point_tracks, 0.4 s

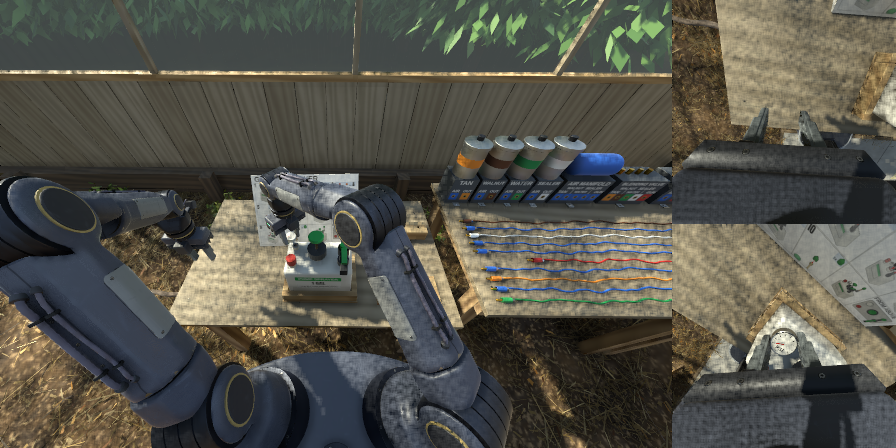R -149 43 742, 1 66 75, 72 -53 45, 36. L -420 102 710, 0 65 76, 100 0 0, 44. Base. Head 0 49. Camera 797, 0 -66 -75
0: (283.3, 210.5, 0.652)
1: (282.9, 240.7, 0.729)
2: (296.7, 231.3, 0.755)
10: (183.1, 231.6, 0.619)
11: (212.7, 255.2, 0.710)
12: (192.6, 255.3, 0.710)
base: (0.000, 0.000, 0.000)
head: (0.000, 0.851)

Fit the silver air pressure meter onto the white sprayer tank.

0: (288.0, 214.8, 0.646)
1: (291.5, 241.8, 0.732)
2: (296.4, 238.4, 0.741)
10: (183.2, 231.6, 0.619)
11: (212.7, 255.2, 0.710)
12: (192.6, 255.3, 0.710)
